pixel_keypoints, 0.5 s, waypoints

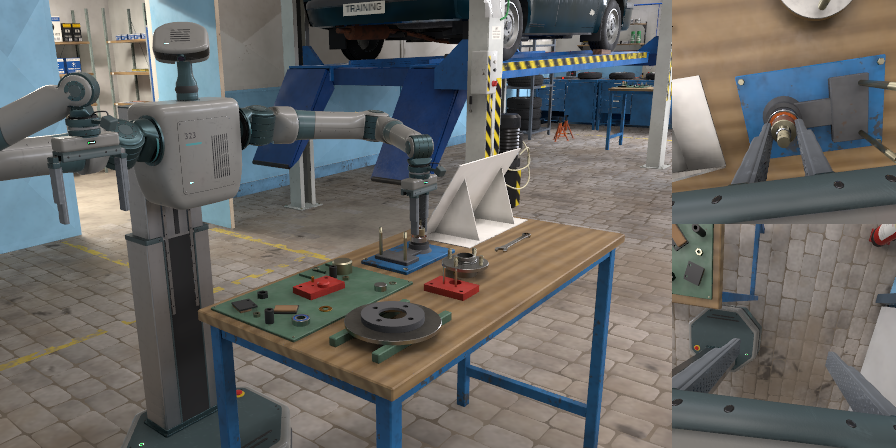R -521 -27 1376, 3 96 27, -67 22 -71, 128. L 258 17 1977, 3 96 27, -66 22 -71, 34. Base. Camera 621, -3 -96 -27

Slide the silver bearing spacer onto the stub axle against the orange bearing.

R253398500291470500227491500 L582452501574512498587505503 B500499500
